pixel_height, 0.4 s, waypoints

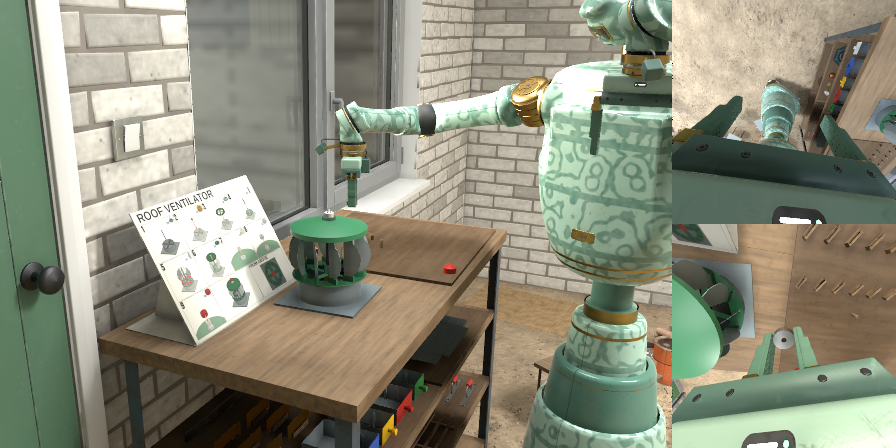R 42 423 1666, 0 100 1, 9 -1 100, 27. L 484 188 1068, 0 100 0, -87 0 50, 110. Base. Camera 621, 0 28 96, 100 0 0

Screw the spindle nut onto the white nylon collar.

R337193247500459500473 L633149433500500500500 B500500500
